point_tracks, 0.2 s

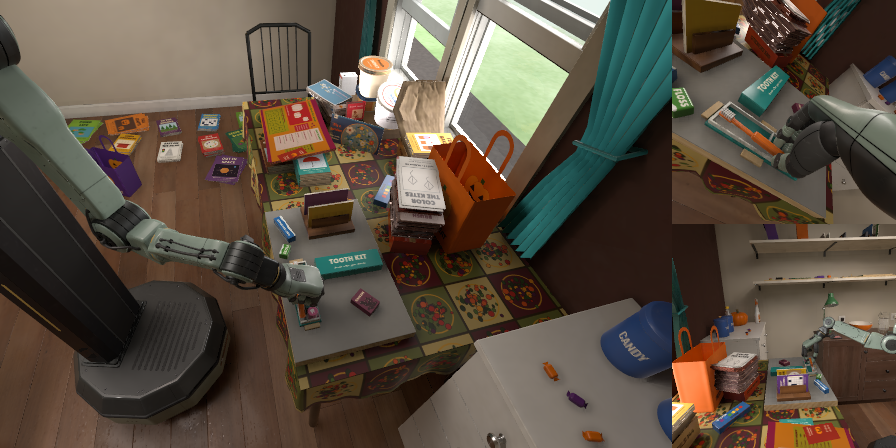R -87 191 890, -7 65 75, 96 -15 23, 9, tips 20 38 150, 30 67 150, 9 65 150, -13 51 67. Base. Camera 1655, 8 -65 -75
0: (301.3, 271.5, 0.800)
1: (295.7, 298.0, 0.887)
2: (306.7, 295.7, 0.893)
3: (0.020, 0.038, 0.150)
4: (0.030, 0.067, 0.150)
5: (0.009, 0.065, 0.150)
6: (-0.013, 0.051, 0.067)
base: (0.000, 0.000, 0.000)

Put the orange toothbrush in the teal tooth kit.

0: (301.4, 271.6, 0.800)
1: (297.6, 297.8, 0.887)
2: (305.2, 296.2, 0.892)
3: (0.021, 0.055, 0.144)
4: (0.029, 0.060, 0.148)
5: (0.008, 0.057, 0.146)
